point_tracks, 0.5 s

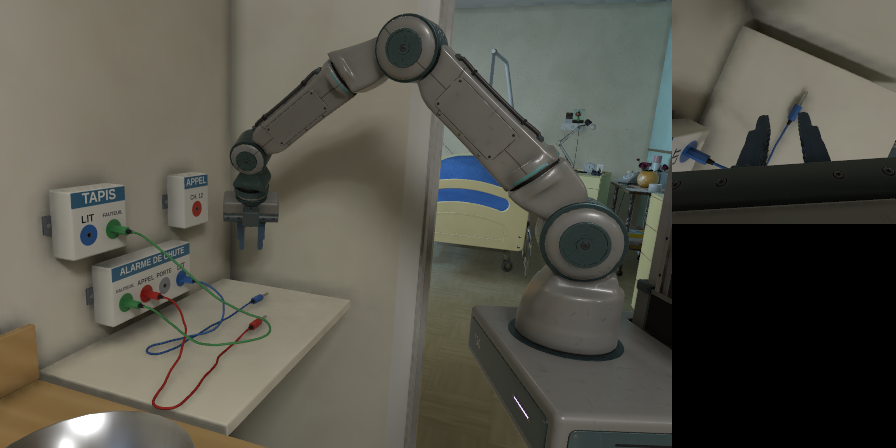R -185 41 1062, -11 80 59, 99 2 16, 28. Base. Camera 408, 5 -98 -20
0: (250.5, 196.1, 0.991)
1: (238.7, 241.6, 1.058)
2: (261.1, 241.9, 1.066)
base: (0.000, 0.000, 0.000)

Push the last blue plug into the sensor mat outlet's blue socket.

0: (245.7, 220.1, 1.014)
1: (243.9, 262.9, 1.089)
2: (264.3, 265.2, 1.080)
